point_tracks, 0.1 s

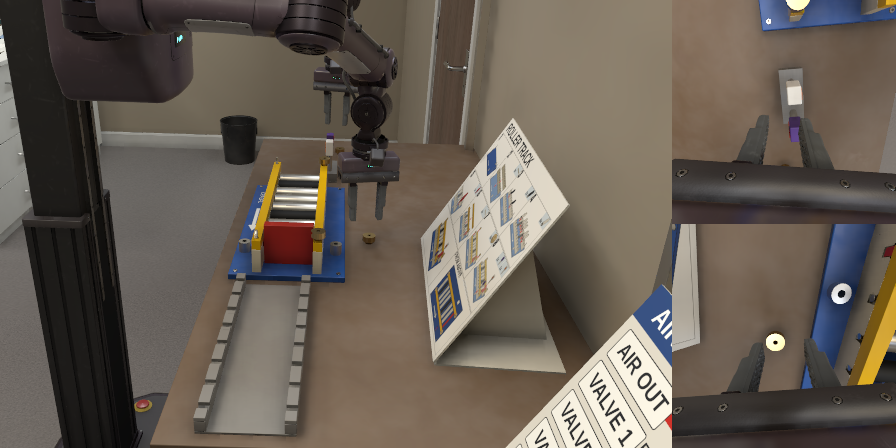R 59 -21 1284, -3 91 41, -98 5 -19, 42. L 1 -256 1604, -4 91 41, -98 -11 15, 31. Base. Camera 573, 3 -91 -42
0: (368.2, 154.0, 1.235)
1: (380.1, 211.6, 1.290)
2: (349.5, 213.0, 1.279)
10: (337.5, 69.1, 1.554)
11: (325.3, 117.6, 1.608)
12: (345.9, 119.3, 1.600)
base: (0.000, 0.000, 0.000)

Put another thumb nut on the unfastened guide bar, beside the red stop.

0: (372.7, 158.0, 1.251)
1: (383.8, 213.6, 1.311)
2: (355.2, 217.2, 1.291)
10: (340.3, 65.9, 1.586)
11: (328.5, 114.0, 1.636)
12: (349.0, 114.7, 1.636)
